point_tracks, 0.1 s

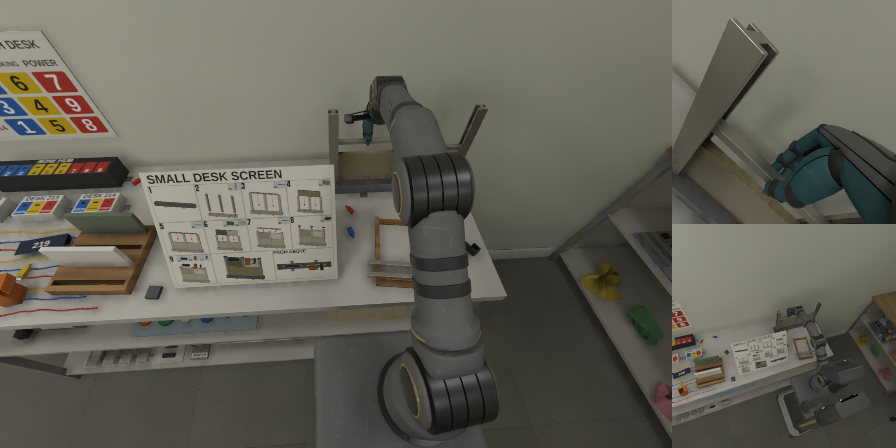R 88 -238 795, -1 60 80, -3 -80 60, 8, tips 13 27 105, 18 48 106, 4 48 105. Base. Camera 694, 0 -59 -81
0: (371.5, 96.6, 0.700)
1: (367.1, 140.8, 0.787)
2: (366.2, 134.6, 0.804)
3: (0.013, 0.027, 0.105)
4: (0.018, 0.048, 0.106)
5: (0.004, 0.048, 0.105)
base: (0.000, 0.000, 0.000)

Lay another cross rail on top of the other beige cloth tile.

0: (370.5, 107.4, 0.722)
1: (366.3, 148.4, 0.812)
2: (365.6, 143.9, 0.824)
3: (0.014, 0.037, 0.102)
4: (0.018, 0.042, 0.104)
5: (0.003, 0.046, 0.104)
